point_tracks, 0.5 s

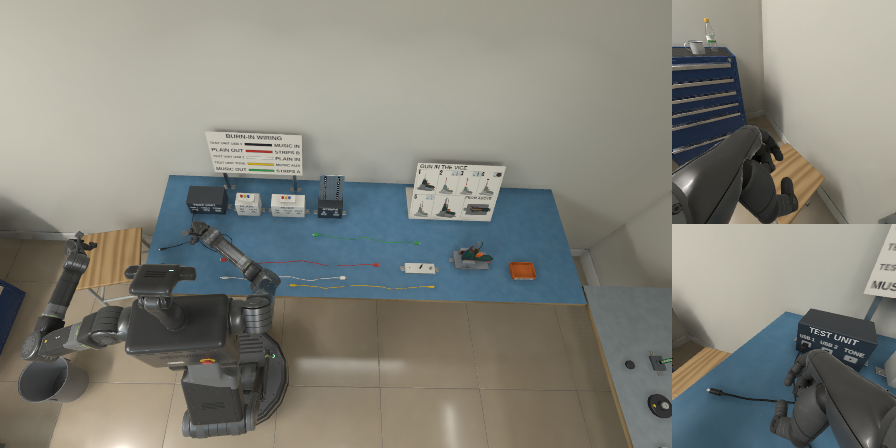R -667 59 1813, -60 48 63, -20 -86 47, 11, tips 17 29 106, 17 65 108, 6 43 74, -10 40 66, -22 39 60. L -1044 77 1662, 10 -17 98, 97 22 -7, 14, tips 17 -27 107, 17 -68 108, 6 -43 74, -10 -40 66, -21 -39 60. Base. Camera 1710, 5 -49 -87
0: (200.0, 223.3, 1.736)
1: (190.1, 238.9, 1.805)
2: (189.9, 233.0, 1.820)
3: (0.017, 0.029, 0.106)
4: (0.017, 0.065, 0.108)
5: (0.006, 0.043, 0.074)
6: (-0.010, 0.040, 0.066)
7: (-0.022, 0.039, 0.060)
10: (65.5, 247.7, 1.544)
11: (91.2, 242.1, 1.661)
12: (83.8, 240.3, 1.663)
13: (0.017, -0.027, 0.107)
14: (0.017, -0.068, 0.108)
15: (0.006, -0.043, 0.074)
16: (-0.010, -0.040, 0.066)
17: (-0.021, -0.039, 0.060)
base: (0.000, 0.000, 0.000)

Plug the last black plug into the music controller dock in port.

0: (200.1, 223.4, 1.736)
1: (190.1, 239.0, 1.804)
2: (189.9, 233.2, 1.819)
3: (0.017, 0.028, 0.106)
5: (0.007, 0.044, 0.075)
7: (-0.021, 0.039, 0.060)
10: (65.4, 247.8, 1.543)
11: (91.2, 242.2, 1.660)
12: (83.8, 240.4, 1.662)
13: (0.017, -0.026, 0.107)
15: (0.006, -0.044, 0.074)
base: (-0.002, 0.063, 0.093)
